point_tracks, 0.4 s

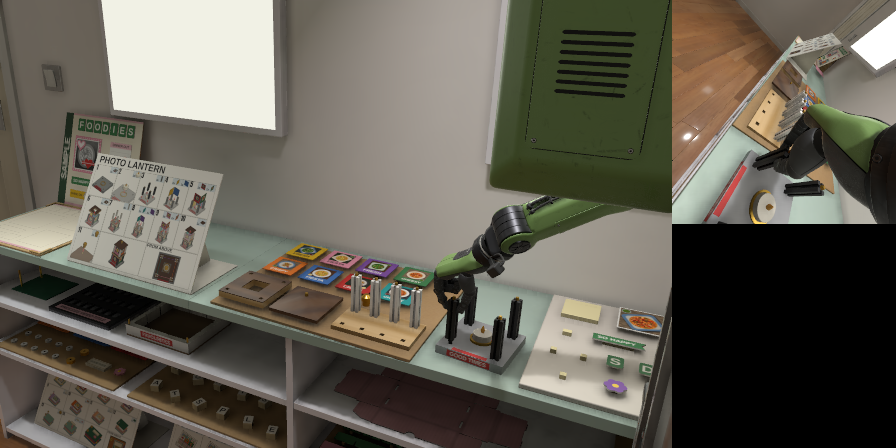R 235 162 1220, 9 86 51, -84 -21 50, 4, tips 15 34 124, 15 63 125, 6 43 68, -10 41 60. Base. Camera 685, 1 -94 -35
0: (453.7, 254.2, 1.159)
1: (458.9, 306.1, 1.214)
2: (447.6, 302.8, 1.226)
3: (0.015, 0.034, 0.124)
4: (0.015, 0.063, 0.125)
5: (0.006, 0.043, 0.068)
6: (-0.010, 0.041, 0.060)
base: (0.000, 0.000, 0.000)

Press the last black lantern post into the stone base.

0: (453.8, 256.4, 1.160)
1: (458.1, 307.9, 1.216)
2: (448.6, 305.1, 1.226)
3: (0.016, 0.039, 0.123)
4: (0.016, 0.058, 0.124)
5: (0.006, 0.044, 0.068)
